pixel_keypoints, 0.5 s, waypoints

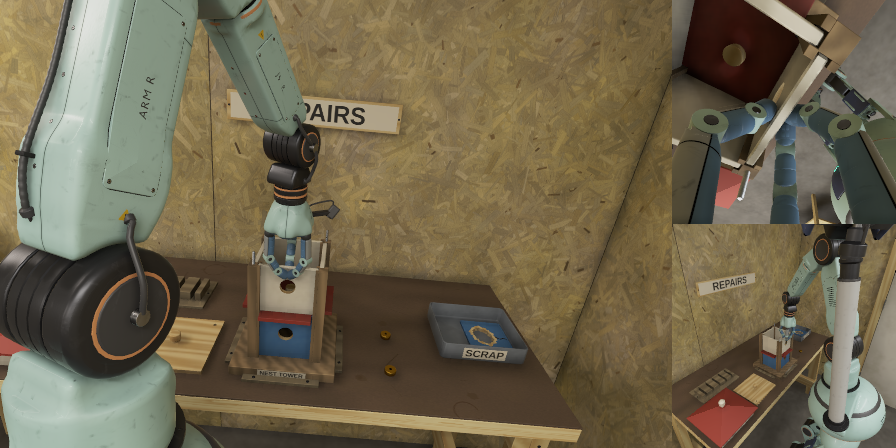R -93 92 761, -8 91 42, -4 41 -91, 4, tips 0 -15 147, 6 5 145, -5 5 146. Base. Camera 610, 9 -92 -37

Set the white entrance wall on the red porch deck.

R454486501453558521449581479t500486499i517509501m481509500 B500500500
